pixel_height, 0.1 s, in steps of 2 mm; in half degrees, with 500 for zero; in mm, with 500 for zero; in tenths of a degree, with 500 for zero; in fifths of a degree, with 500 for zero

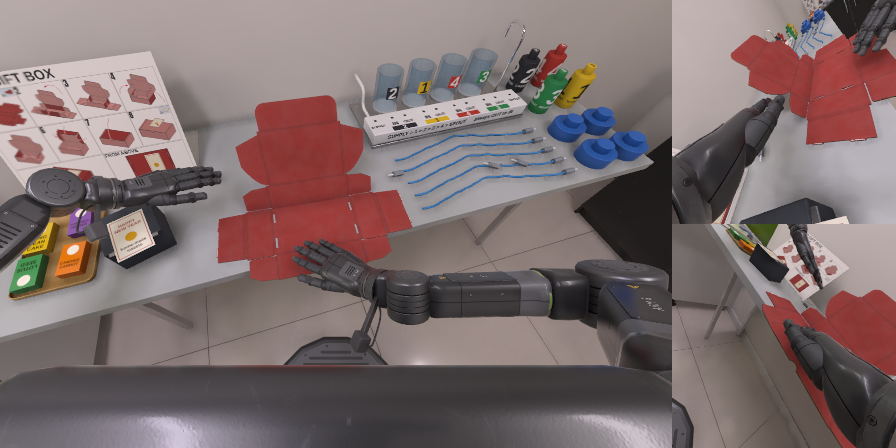R -14 597 210, -21 96 15, -78 -26 57, 28, tips 55 104 74, 26 141 100, 5 153 102, -18 145 98, -39 122 87. L -347 524 366, 19 97 16, -75 25 -61, 30, tips 56 -104 74, 27 -144 96, 4 -153 102, -18 -145 97, -39 -120 89. Base. Head 0 58. Camera 1456, 0 85 53, 100 0 0

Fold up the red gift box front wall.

R333303415510499514499t500500500i500501496m500500500r500500500l500500499 L187208466500500500501t500500500m500500501r500500500l499497496 B500500500
